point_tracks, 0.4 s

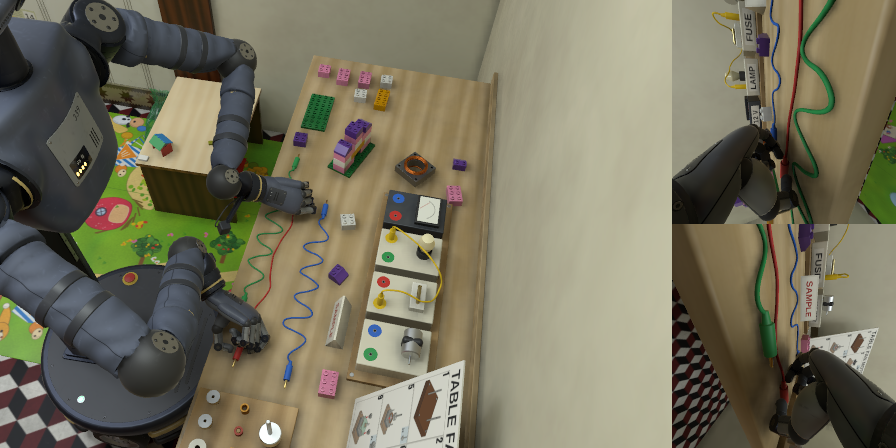R -189 257 1165, -6 99 11, 100 6 0, 13, tips 17 27 106, 18 67 108, 6 43 74, -10 41 66, -22 39 60. L -83 -59 1397, 32 -14 94, -89 -39 24, 13, tips 17 -27 106, 17 -67 108, 7 -43 74, -10 -41 66, -21 -39 59. Base. Camera 1104, 4 -58 -81
0: (241.1, 294.4, 1.152)
1: (229.9, 353.8, 1.165)
2: (246.9, 354.9, 1.165)
3: (0.017, 0.027, 0.106)
4: (0.018, 0.067, 0.108)
5: (0.006, 0.043, 0.074)
6: (-0.010, 0.041, 0.066)
7: (-0.022, 0.039, 0.060)
10: (278.8, 203.4, 1.284)
11: (293.5, 195.3, 1.401)
12: (305.6, 200.6, 1.393)
13: (0.017, -0.027, 0.106)
14: (0.017, -0.067, 0.108)
15: (0.007, -0.043, 0.074)
16: (-0.010, -0.041, 0.066)
17: (-0.021, -0.039, 0.059)
base: (0.000, 0.000, 0.000)

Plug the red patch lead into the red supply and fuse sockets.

0: (241.5, 295.2, 1.154)
1: (230.2, 354.4, 1.167)
2: (247.0, 355.5, 1.167)
3: (0.018, 0.028, 0.106)
4: (0.017, 0.067, 0.108)
5: (0.006, 0.043, 0.075)
7: (-0.021, 0.039, 0.060)
10: (278.6, 204.2, 1.286)
11: (293.4, 196.1, 1.403)
12: (305.4, 201.4, 1.395)
14: (0.018, -0.066, 0.108)
15: (0.007, -0.044, 0.073)
